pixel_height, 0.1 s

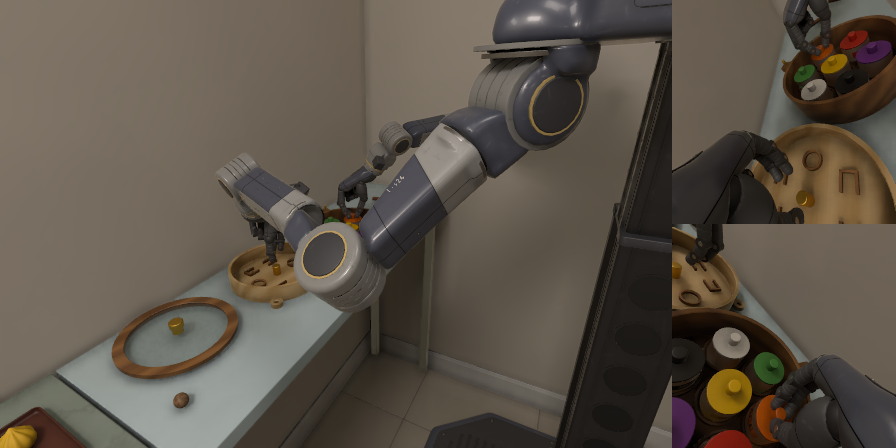R 28 387 977, -1 100 0, -97 -1 25, 5, tips 15 36 124, 23 57 125, 5 56 124, -10 43 56, -22 42 51. L -160 382 758, 0 100 0, -4 0 -100, 36, tips 15 -21 124, 24 -72 125, 6 -73 125, -10 -40 66, -21 -39 59. Base. Camera 448, -2 39 92, 100 5 0

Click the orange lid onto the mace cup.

R352213060500500500495t501509498i499496499m500497499r500499500l500500500 L275257047500500500493t500495500i500504500m500505500r500500500l500500500
